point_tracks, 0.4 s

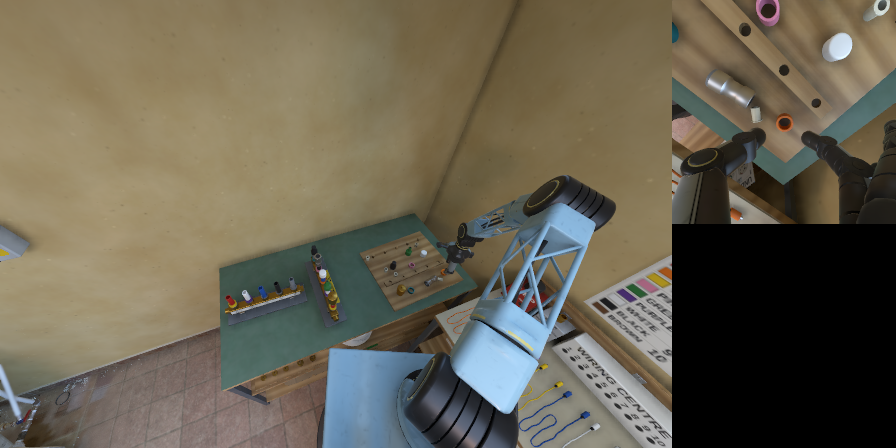R 590 219 1180, 1 66 75, 43 -68 59, 47, tips 0 -37 176, 30 124 157, 0 34 178, -30 125 157. Base. Head 3 47. Camera 1104, 0 -68 -73
0: (456.0, 251.7, 1.090)
1: (446.1, 269.6, 1.160)
2: (447.9, 259.6, 1.200)
3: (0.000, -0.037, 0.176)
4: (0.030, 0.124, 0.157)
5: (0.000, 0.034, 0.178)
6: (-0.030, 0.125, 0.157)
base: (0.000, 0.000, 0.000)
head: (0.054, 0.820)

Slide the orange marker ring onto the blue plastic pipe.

0: (455.3, 254.2, 1.107)
1: (445.7, 271.6, 1.178)
2: (447.6, 261.6, 1.217)
4: (0.030, 0.125, 0.157)
